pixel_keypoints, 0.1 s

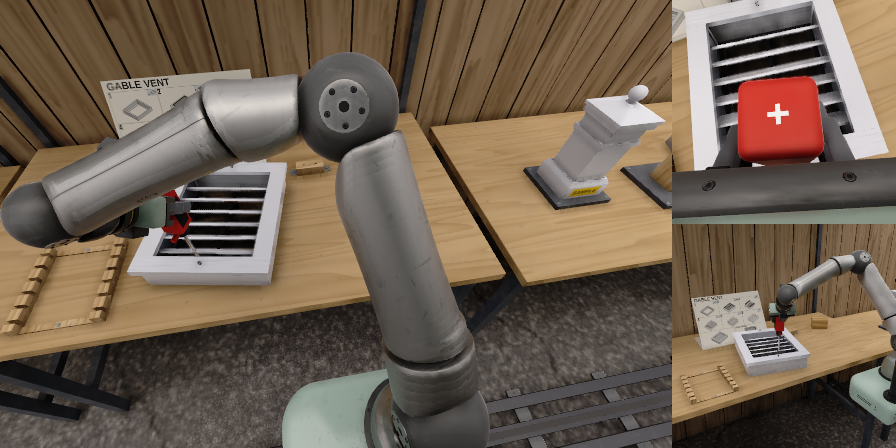R -309 -35 577, 11 -11 99, 99 12 -9, 42. Base. Camera 695, 0 -62 -78

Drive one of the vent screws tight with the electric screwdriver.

R286486513323476510348481511
